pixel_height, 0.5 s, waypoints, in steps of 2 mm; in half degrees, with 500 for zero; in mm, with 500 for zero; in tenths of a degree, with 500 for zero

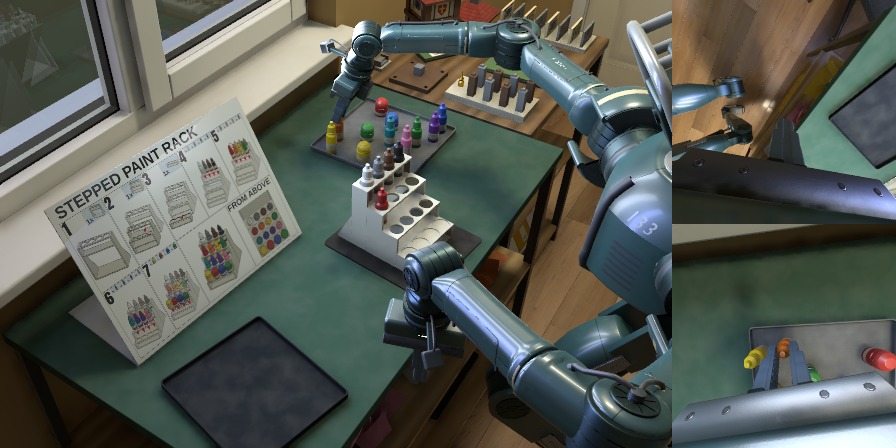R 3 933 1434, -29 95 12, 42 1 91, 16. L 121 883 677, 0 100 0, -97 0 25, 0. Base. Camera 1766, 0 66 75, 100 0 0

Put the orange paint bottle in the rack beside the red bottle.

R341090454500502499484 L420370442 B500500500
